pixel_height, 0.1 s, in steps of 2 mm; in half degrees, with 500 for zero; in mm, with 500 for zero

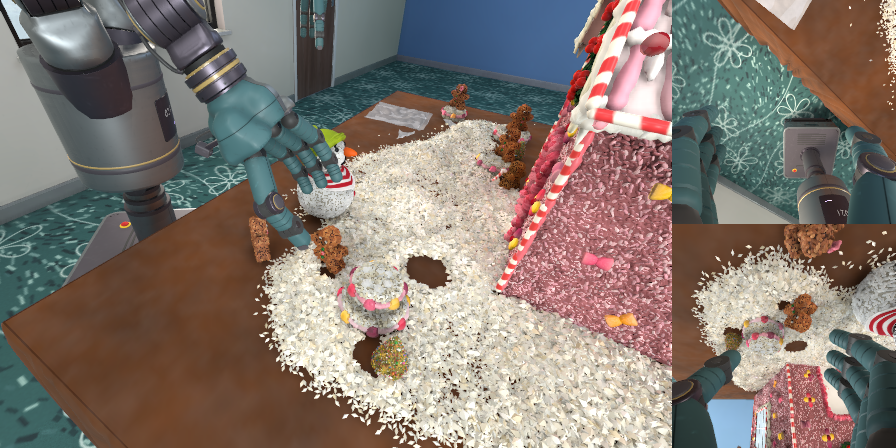R -29 348 494, 54 84 -3, 15 -6 99, 144, tips 0 -88 232, 37 85 235, 0 85 235, -37 85 235. L -69 223 1473, 0 100 0, 17 0 -98, 202, tips 0 120 232, 37 -117 234, 0 -117 234, -37 -117 234. Camera 1307, 4 62 78, 100 -6 0

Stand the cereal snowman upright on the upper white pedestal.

R304200479500499496501t500500500i500500500m500500500r500500500 L314035542500500500500
